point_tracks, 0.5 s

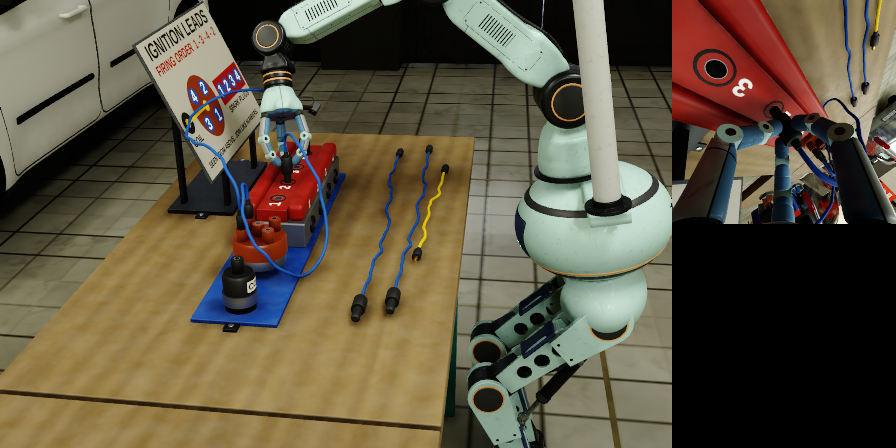R -101 -130 1820, 11 99 -13, 13 -14 -98, 16, tips 0 -11 144, 17 9 146, -17 7 146. Base. Camera 770, -3 -91 -42
0: (279.0, 101.8, 1.835)
1: (284.4, 160.9, 1.838)
2: (285.8, 157.1, 1.802)
3: (0.000, -0.011, 0.144)
4: (0.017, 0.009, 0.146)
5: (-0.017, 0.007, 0.146)
base: (0.000, 0.000, 0.000)

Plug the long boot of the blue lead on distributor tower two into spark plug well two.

0: (279.2, 107.7, 1.840)
1: (284.9, 165.8, 1.835)
2: (285.8, 163.7, 1.814)
3: (0.000, -0.003, 0.139)
4: (-0.003, -0.001, 0.135)
5: (0.002, -0.001, 0.135)
